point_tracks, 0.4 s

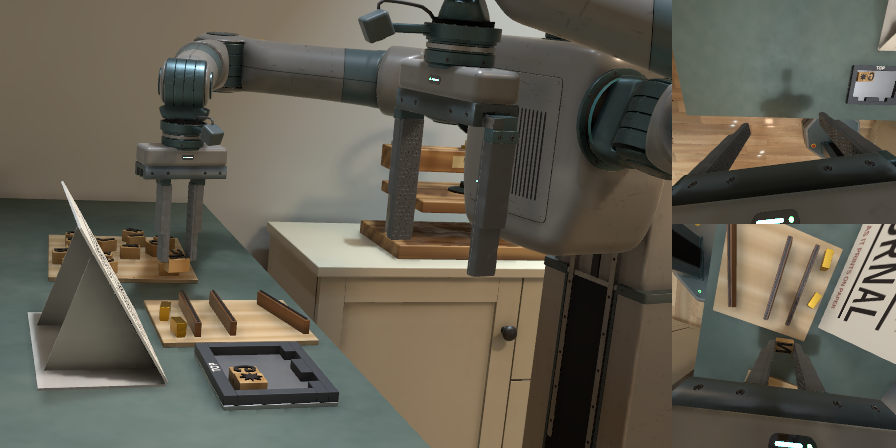R -243 44 1602, -8 97 21, -87 3 -49, 33. L 96 18 978, -9 98 20, -46 -22 86, 128. Base. Camera 467, 9 -98 -20
0: (180.0, 174.4, 1.577)
1: (192.2, 250.9, 1.615)
2: (159.2, 252.3, 1.589)
10: (452.0, 114.5, 0.954)
11: (397.0, 225.0, 1.042)
12: (484.2, 262.6, 0.915)
base: (0.000, 0.000, 0.000)

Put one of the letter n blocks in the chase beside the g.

0: (206.8, 193.5, 1.443)
1: (217.6, 277.2, 1.477)
2: (185.2, 278.1, 1.458)
10: (452.5, 114.5, 0.954)
11: (397.3, 225.0, 1.042)
12: (484.6, 262.6, 0.915)
